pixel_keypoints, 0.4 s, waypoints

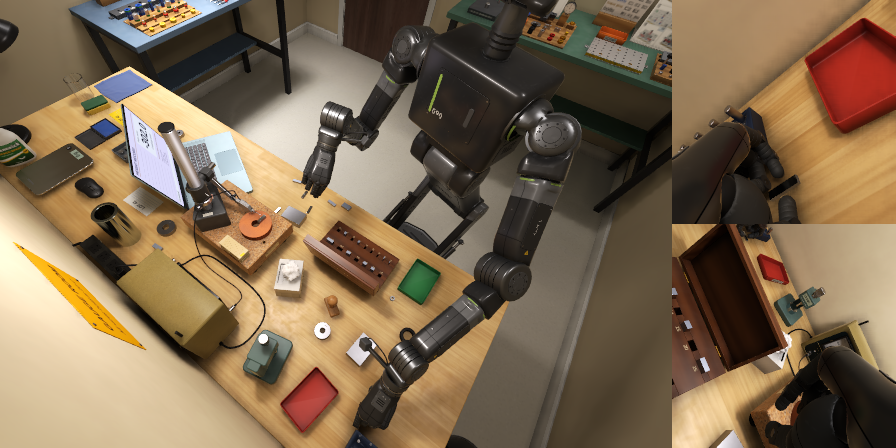R -58 -101 949, -30 48 82, -15 83 -54, 4, tips 15 33 125, 15 61 126, 6 43 74, -10 40 66, -22 39 60. L 78 487 828, -8 58 81, 58 -63 51, 9, tips 17 -30 106, 18 -65 108, 6 -44 74, -10 -40 66, -21 -39 59. Base. Camera 1712, 4 -54 -84

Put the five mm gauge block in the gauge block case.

R491412500481443503479456497t500500500i500500500m500500500l500500500 L536765501530767499526778503t500495500i500506500m500501500r500500500l500500500 B500500500
